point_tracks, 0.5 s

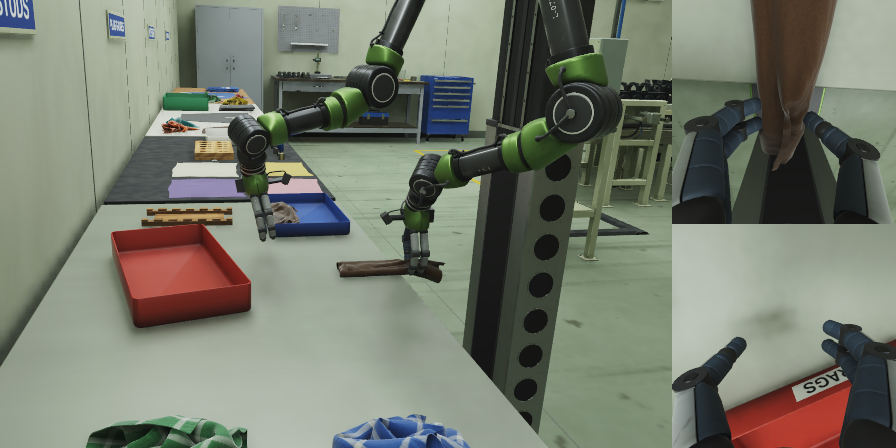R -168 17 1399, 18 98 12, 21 8 -97, 84, tips 0 -52 145, 12 50 147, -12 50 147. L 179 92 1386, -4 96 28, -17 -28 94, 44, tips 0 30 145, 12 -32 147, -12 -30 146. Base. Camera 1316, 4 -96 -29
0: (254.3, 180.5, 1.384)
1: (262.2, 228.2, 1.450)
2: (266.3, 232.4, 1.348)
3: (0.000, -0.052, 0.145)
4: (0.012, 0.050, 0.147)
5: (-0.012, 0.050, 0.147)
10: (415.0, 213.2, 1.352)
11: (407.0, 257.6, 1.416)
12: (415.0, 267.1, 1.356)
13: (0.000, 0.030, 0.145)
14: (0.012, -0.032, 0.147)
15: (-0.012, -0.030, 0.146)
base: (0.000, 0.000, 0.000)

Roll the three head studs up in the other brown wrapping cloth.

0: (254.2, 180.5, 1.384)
1: (262.0, 228.2, 1.450)
2: (266.3, 232.5, 1.348)
10: (415.0, 213.3, 1.353)
11: (406.2, 256.7, 1.424)
12: (416.0, 268.4, 1.349)
13: (0.000, 0.040, 0.145)
14: (0.012, -0.039, 0.146)
15: (-0.012, -0.039, 0.146)
